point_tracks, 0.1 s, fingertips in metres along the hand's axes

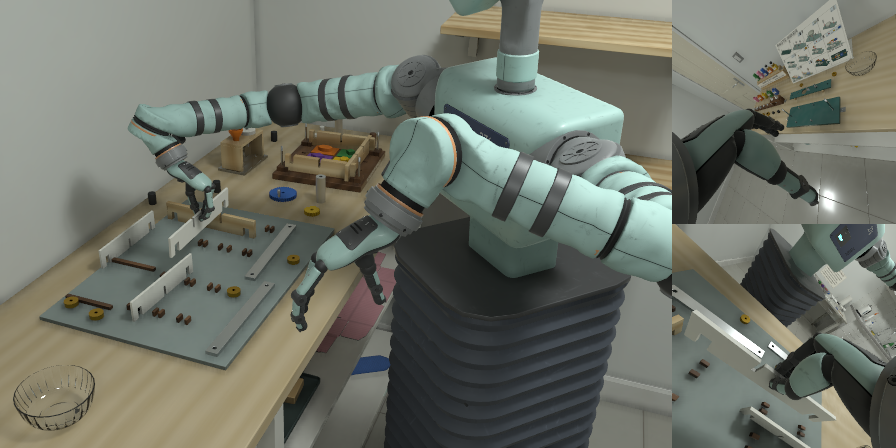R -274 -21 1464, -2 87 48, 88 25 -41, 1, tips 12 30 104, 18 42 105, 4 45 105. L 5 93 806, -2 88 48, 91 -19 38, 81, tips 13 10 103, 18 -89 104, 3 -90 105. Base. Camera 828, 2 -88 -48
0: (196.3, 158.5, 1.406)
1: (196.4, 211.3, 1.468)
2: (204.6, 213.8, 1.460)
3 thumb: (0.012, 0.030, 0.104)
4 index: (0.018, 0.042, 0.105)
5 middle: (0.004, 0.045, 0.105)
10: (341.4, 210.9, 0.748)
11: (378.8, 295.6, 0.825)
12: (297.5, 316.2, 0.787)
13 thumb: (0.013, 0.010, 0.103)
14 index: (0.018, -0.089, 0.104)
15 middle: (0.003, -0.090, 0.105)
base: (0.000, 0.000, 0.000)

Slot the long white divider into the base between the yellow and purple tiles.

0: (205.5, 149.8, 1.430)
1: (206.3, 202.1, 1.493)
2: (213.1, 204.9, 1.483)
3 thumb: (0.016, 0.044, 0.099)
4 index: (0.017, 0.037, 0.102)
5 middle: (0.004, 0.043, 0.104)
10: (340.9, 210.8, 0.749)
11: (378.4, 295.5, 0.825)
12: (297.1, 316.1, 0.787)
